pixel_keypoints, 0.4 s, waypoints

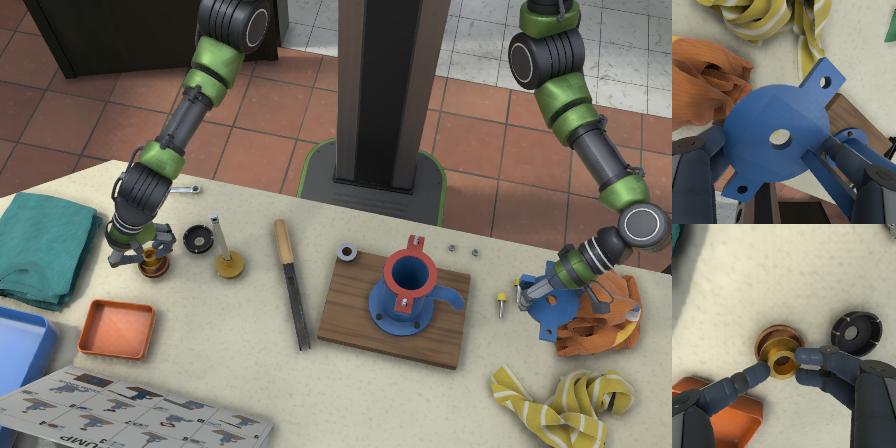R -382 65 1348, 8 42 90, 87 -47 15, 23, tips 0 -22 128, 12 19 131, -12 18 131. L 379 138 1189, -19 53 83, -92 19 -34, 66, tips 0 43 143, 12 -41 145, -12 -38 145. Camera 1277, 1 -46 -89

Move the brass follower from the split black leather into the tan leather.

R296515510311554510323545509t500506498i500492496m500495497 L739564498691617501722604497t500471494i500521498m500514499
